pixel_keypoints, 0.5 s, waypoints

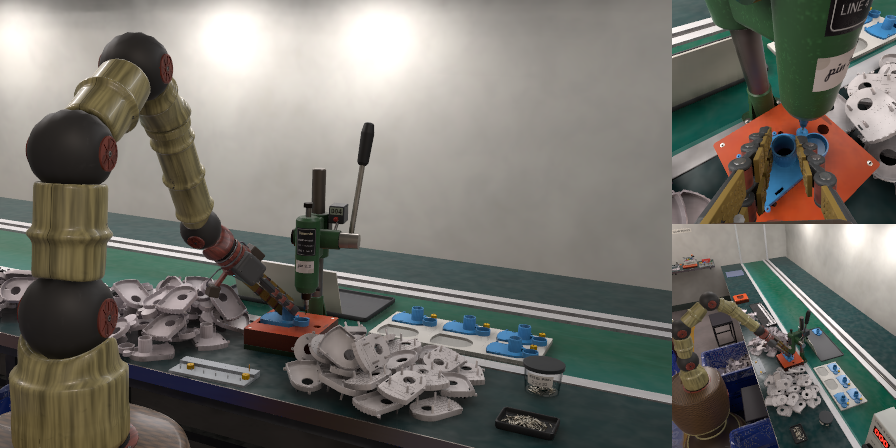R -110 177 1684, 58 61 54, 56 19 -81, 27. Base. Camera 596, 3 -98 -20

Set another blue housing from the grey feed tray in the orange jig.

R412579500444618498453625503 B500500500
